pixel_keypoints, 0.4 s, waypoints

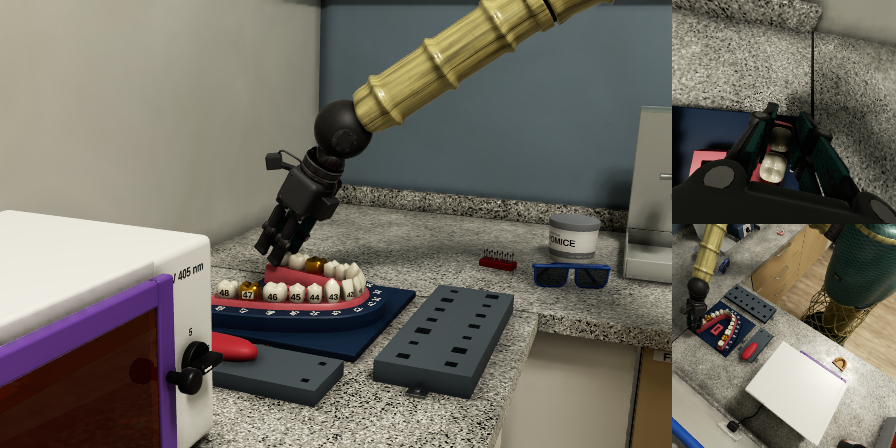R -94 36 1197, -45 76 46, 54 -18 82, 26. Base. Camera 380, 2 -97 -23

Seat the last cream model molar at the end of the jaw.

R473445500430538495452526505 B500500500
